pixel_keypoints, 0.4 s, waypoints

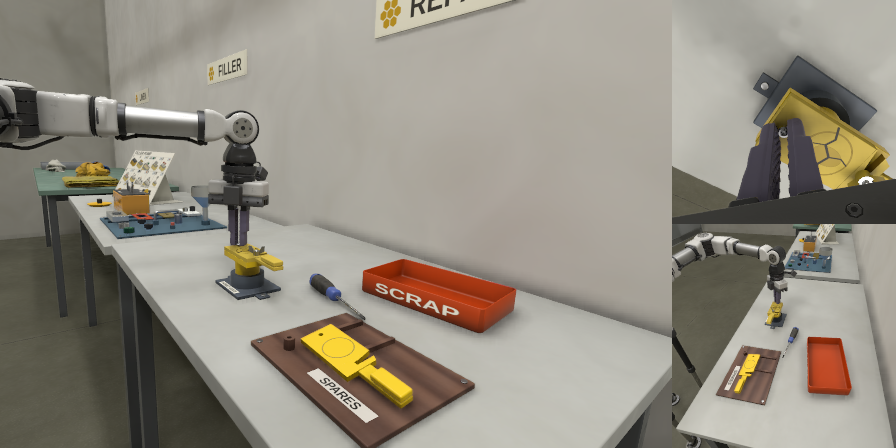R -201 31 807, -5 98 18, 99 7 -9, 8. Base. Camera 285, 4 -98 -19

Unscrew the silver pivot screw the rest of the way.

R403435502399521491407520512 B500500500
